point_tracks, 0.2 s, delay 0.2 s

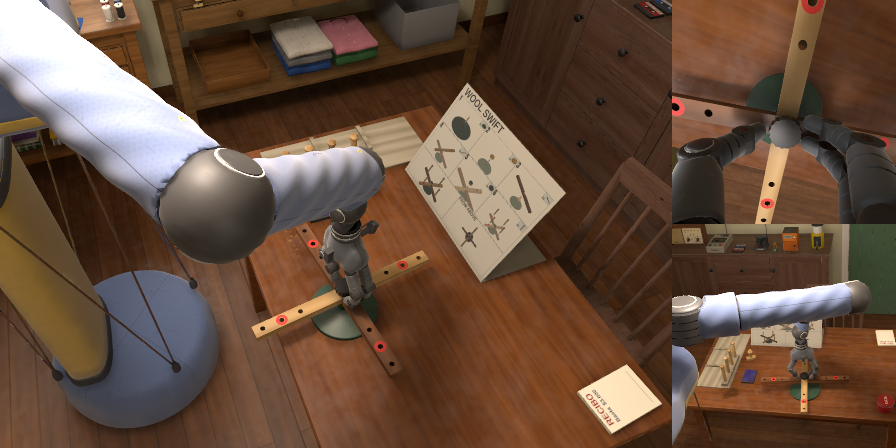R 19 134 1260, -1 65 76, 60 61 -52, 48, tips 0 -35 176, 15 35 179, -15 35 178. Base. Camera 1917, 1 -64 -77
0: (344.3, 249.9, 1.169)
1: (334.3, 273.4, 1.278)
2: (352.7, 293.8, 1.242)
3: (0.000, -0.035, 0.176)
4: (0.015, 0.035, 0.179)
5: (-0.015, 0.035, 0.178)
base: (0.000, 0.000, 0.000)

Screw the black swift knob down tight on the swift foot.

0: (344.1, 249.8, 1.170)
1: (337.7, 274.2, 1.277)
2: (348.8, 292.7, 1.245)
3: (0.000, -0.029, 0.176)
4: (0.015, 0.027, 0.178)
5: (-0.015, 0.027, 0.178)
